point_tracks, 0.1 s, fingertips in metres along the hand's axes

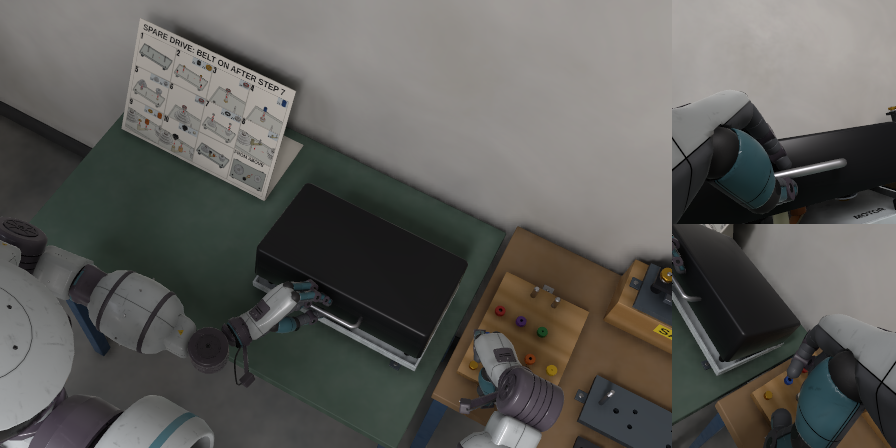R 277 289 1579, -5 49 87, -3 -87 49, 26, tips 24 26 133, 25 91 135, 9 54 93. L -31 173 1741, 77 4 63, -35 86 37, 1, tips 21 -41 153, 24 -72 155, 9 -54 93. Base. Camera 2537, 5 -49 -87
0: (493.5, 352.4, 1.475)
1: (481.4, 386.4, 1.568)
2: (478.7, 363.1, 1.590)
3 thumb: (0.024, 0.026, 0.133)
4 index: (0.025, 0.091, 0.135)
5 middle: (0.009, 0.054, 0.093)
10: (273.2, 307.0, 1.665)
11: (318.4, 309.7, 1.745)
12: (321.9, 301.3, 1.737)
13 thumb: (0.021, -0.041, 0.153)
14 index: (0.024, -0.072, 0.155)
15 middle: (0.009, -0.054, 0.093)
base: (0.000, 0.000, 0.000)

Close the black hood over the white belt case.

0: (493.4, 352.6, 1.475)
1: (481.3, 386.5, 1.568)
2: (478.6, 363.4, 1.590)
3 thumb: (0.025, 0.026, 0.133)
10: (270.7, 314.9, 1.680)
11: (316.5, 315.2, 1.758)
12: (319.5, 307.6, 1.750)
13 thumb: (0.022, -0.045, 0.152)
